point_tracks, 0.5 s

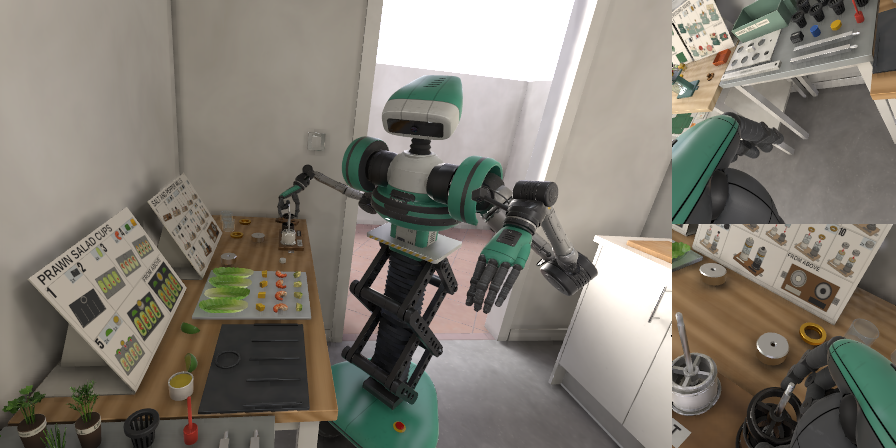R -212 -43 1582, 4 100 -3, -93 2 -36, 34, tips 16 13 124, 15 79 125, 7 44 68, -10 41 60, -21 40 55. L 298 136 709, -10 94 33, 68 -18 71, 96, tips 15 12 123, 21 -106 124, 4 -106 125, -13 -107 122, -28 -104 102. Base. Camera 1397, 10 -94 -33
0: (286.6, 186.7, 1.585)
1: (293.3, 213.3, 1.591)
2: (281.5, 213.5, 1.572)
3: (0.016, 0.013, 0.124)
4: (0.015, 0.079, 0.125)
5: (0.007, 0.044, 0.068)
6: (-0.010, 0.041, 0.060)
7: (-0.021, 0.040, 0.055)
10: (498.6, 235.1, 0.669)
11: (494.2, 282.0, 0.750)
12: (472.0, 300.5, 0.668)
13: (0.015, 0.012, 0.123)
14: (0.021, -0.106, 0.124)
15: (0.004, -0.106, 0.125)
16: (-0.013, -0.107, 0.122)
17: (-0.028, -0.104, 0.102)
base: (0.000, 0.000, 0.000)

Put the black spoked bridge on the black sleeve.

0: (286.3, 194.3, 1.596)
1: (291.3, 220.8, 1.600)
2: (282.8, 220.9, 1.586)
3: (0.016, 0.017, 0.124)
4: (0.016, 0.075, 0.125)
5: (0.007, 0.044, 0.069)
10: (498.6, 235.1, 0.669)
11: (494.2, 282.1, 0.750)
12: (472.0, 300.5, 0.668)
